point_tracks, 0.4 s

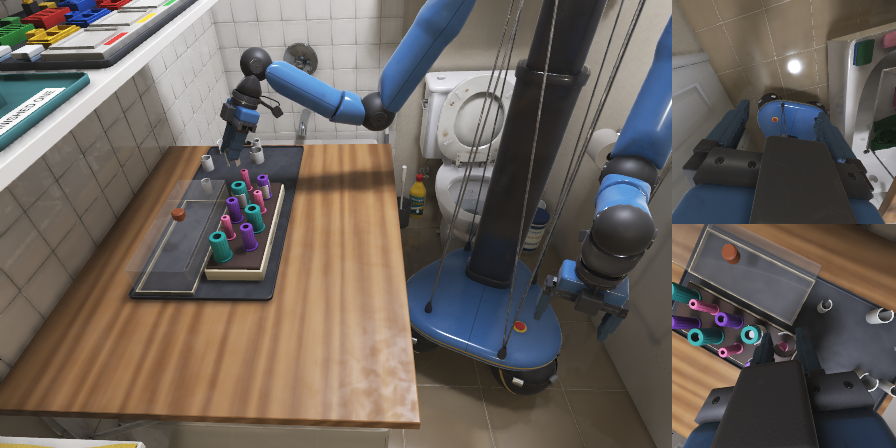R -271 -186 1022, -37 85 36, -57 -52 64, 33. L 427 177 728, 4 75 66, -89 -27 37, 94. Camera 683, -4 -75 -66
0: (242.7, 105.3, 0.978)
1: (233.3, 154.6, 1.005)
2: (225.1, 146.2, 1.039)
10: (594.3, 276.1, 0.649)
11: (535.4, 308.9, 0.749)
12: (604.5, 331.5, 0.707)

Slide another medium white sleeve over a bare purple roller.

0: (238.0, 107.8, 0.967)
1: (235.0, 158.8, 0.988)
2: (221.9, 152.9, 1.013)
10: (594.3, 276.1, 0.649)
11: (535.4, 309.0, 0.749)
12: (604.5, 331.5, 0.707)
